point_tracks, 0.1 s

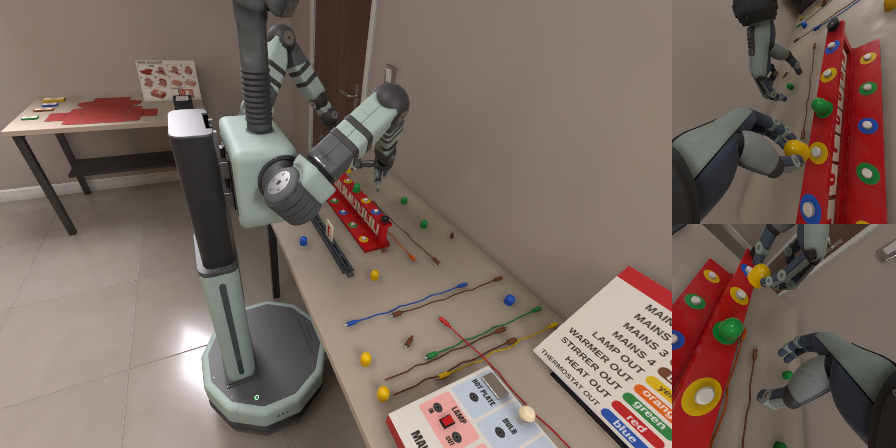R 159 -153 1160, 2 80 60, 11 -60 79, 52, tips 13 7 104, 20 72 105, 5 71 105, -8 34 55. L 55 -231 1220, -7 80 60, -96 -22 19, 17, tips 12 -22 105, 20 -52 106, 4 -52 105, -8 -36 47. Base. Camera 714, 7 -80 -60
0: (379.0, 153.5, 1.088)
1: (376.9, 187.8, 1.132)
2: (376.9, 178.3, 1.189)
3: (0.013, 0.007, 0.104)
4: (0.020, 0.072, 0.105)
5: (0.005, 0.071, 0.105)
6: (-0.008, 0.034, 0.055)
10: (351.7, 136.2, 1.148)
11: (344.2, 164.4, 1.224)
12: (353.2, 166.1, 1.217)
13: (0.012, -0.022, 0.105)
14: (0.020, -0.052, 0.106)
15: (0.004, -0.052, 0.105)
16: (-0.008, -0.036, 0.047)
base: (0.000, 0.000, 0.000)

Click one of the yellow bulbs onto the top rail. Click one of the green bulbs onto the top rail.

0: (390.7, 159.2, 1.090)
1: (389.8, 193.3, 1.132)
2: (389.2, 183.7, 1.190)
3: (0.013, 0.006, 0.104)
4: (0.020, 0.071, 0.105)
5: (0.006, 0.071, 0.105)
10: (350.8, 140.1, 1.153)
11: (345.1, 168.3, 1.227)
12: (350.5, 169.3, 1.223)
13: (0.014, -0.041, 0.099)
14: (0.018, -0.040, 0.102)
15: (0.004, -0.043, 0.102)
